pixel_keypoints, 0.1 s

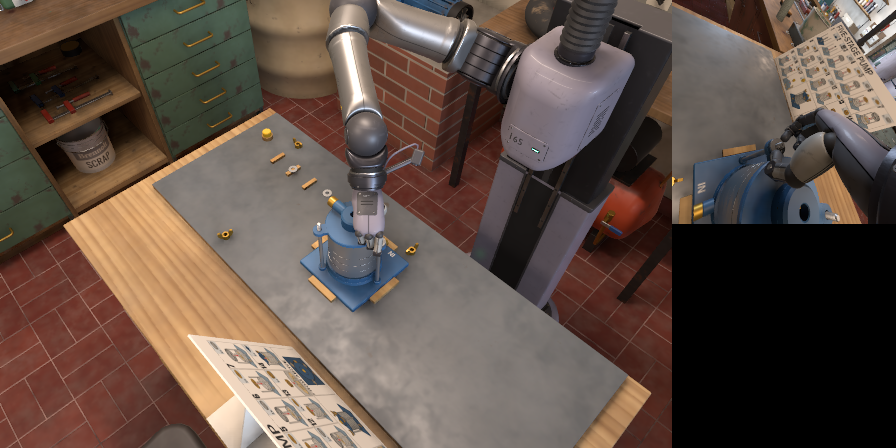R 75 34 914, 14 57 81, -11 82 -56, 9, tips 15 23 91, 16 52 91, 5 37 54, -9 36 48. Base. Camera 1755, -3 -62 -78

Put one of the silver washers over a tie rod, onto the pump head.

R535470503541522500540536505t500504498i501496498m500500500r500500500 B500500500
